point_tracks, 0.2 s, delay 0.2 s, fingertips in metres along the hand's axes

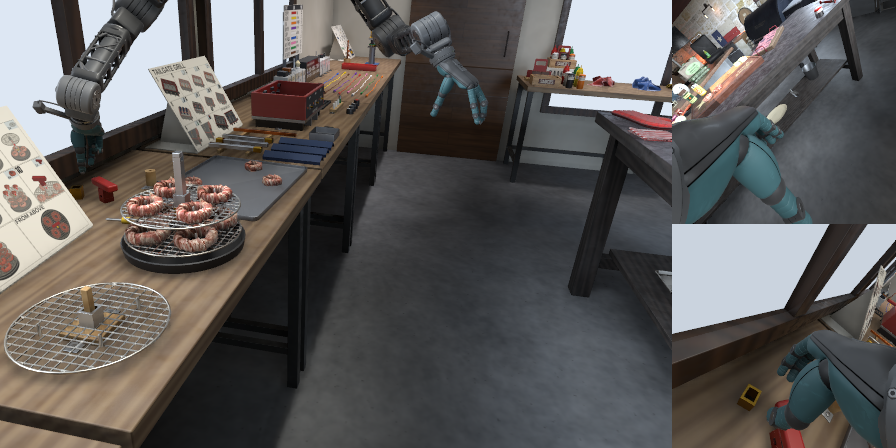R -632 -150 1261, -15 91 39, -24 -42 88, 44, tips 15 17 124, 24 76 125, 6 76 125, -10 40 66. L 307 -277 1280, -5 91 42, -85 -25 45, 96, tips 15 12 123, 21 -106 124, 4 -106 125, -13 -107 122. Base. Camera 1368, 5 -91 -42
0: (81.8, 116.2, 1.215)
1: (81.3, 167.5, 1.233)
2: (86.4, 159.6, 1.289)
3 thumb: (0.015, 0.017, 0.124)
4 index: (0.024, 0.076, 0.125)
5 middle: (0.006, 0.076, 0.125)
6 ring: (-0.010, 0.040, 0.066)
10: (462.3, 65.9, 1.231)
11: (433.6, 111.2, 1.307)
12: (477.4, 118.3, 1.254)
13 thumb: (0.015, 0.012, 0.123)
14 index: (0.021, -0.106, 0.124)
15 middle: (0.004, -0.106, 0.125)
16 ring: (-0.013, -0.107, 0.122)
base: (0.000, 0.000, 0.000)

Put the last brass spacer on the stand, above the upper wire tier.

0: (80.8, 123.6, 1.224)
1: (79.9, 174.4, 1.242)
2: (85.7, 166.3, 1.299)
10: (462.3, 65.8, 1.230)
11: (433.6, 111.1, 1.307)
12: (477.4, 118.1, 1.254)
